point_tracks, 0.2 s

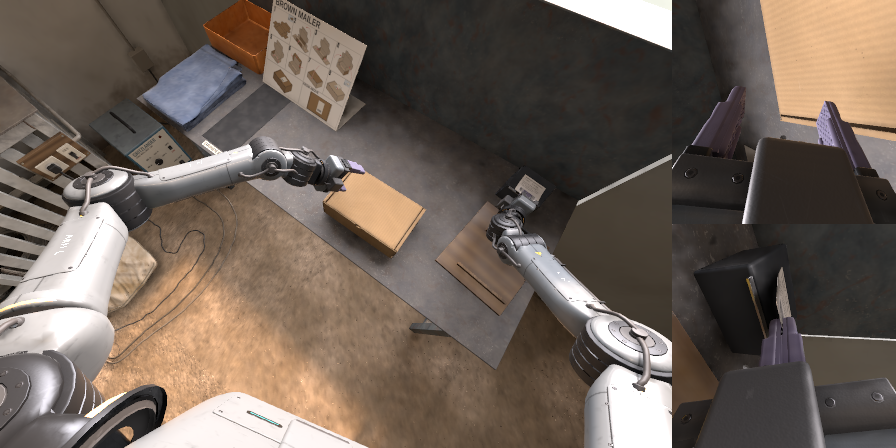R 587 -86 800, 68 -49 55, 24 -56 -79, 0. L 43 -135 764, 64 -2 77, -64 54 55, 71. Base. Camera 1625, 0 -36 -93
0: (512.3, 213.2, 0.734)
1: (521.0, 197.4, 0.808)
2: (526.3, 193.2, 0.792)
10: (322.2, 172.3, 0.671)
11: (339.5, 186.9, 0.789)
12: (360.2, 167.5, 0.739)
base: (0.000, 0.000, 0.000)

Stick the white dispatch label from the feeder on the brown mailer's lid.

0: (519.5, 208.5, 0.704)
1: (527.8, 192.6, 0.779)
2: (533.5, 188.1, 0.763)
10: (322.3, 172.1, 0.671)
11: (339.6, 186.8, 0.789)
12: (360.2, 167.3, 0.739)
